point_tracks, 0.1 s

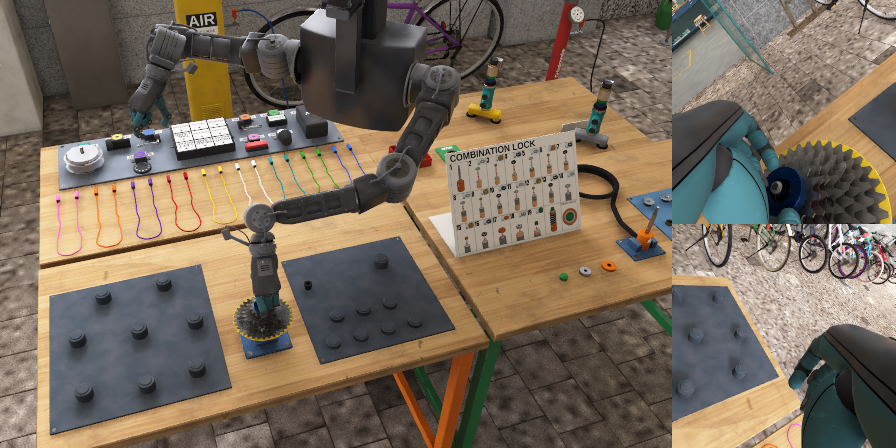R -472 -240 1678, -1 75 66, -60 52 -61, 38, tips 15 11 114, 15 83 114, 6 44 74, -10 40 66. L -178 203 1577, -2 76 65, -21 -64 74, 23, tips 16 -20 106, 17 -72 107, 7 -43 74, -10 -41 66. Base. Camera 1303, 2 -76 -65
0: (144.1, 89.1, 1.599)
1: (161.0, 125.5, 1.695)
2: (143.9, 135.2, 1.660)
3: (0.015, 0.011, 0.114)
4: (0.015, 0.083, 0.114)
5: (0.006, 0.044, 0.074)
6: (-0.010, 0.040, 0.066)
10: (259.1, 271.1, 1.499)
11: (260.5, 300.0, 1.593)
12: (262.7, 312.9, 1.561)
13: (0.016, -0.020, 0.106)
14: (0.017, -0.072, 0.107)
15: (0.007, -0.043, 0.074)
16: (-0.010, -0.041, 0.066)
base: (0.000, 0.000, 0.000)

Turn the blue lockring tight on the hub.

0: (144.2, 89.2, 1.599)
1: (161.2, 125.5, 1.696)
2: (144.0, 135.3, 1.661)
4: (0.015, 0.084, 0.114)
5: (0.006, 0.043, 0.074)
6: (-0.010, 0.040, 0.065)
10: (259.4, 270.8, 1.500)
11: (259.6, 302.7, 1.586)
12: (264.5, 309.8, 1.568)
13: (0.016, -0.025, 0.105)
14: (0.017, -0.069, 0.106)
15: (0.007, -0.043, 0.071)
16: (-0.010, -0.041, 0.064)
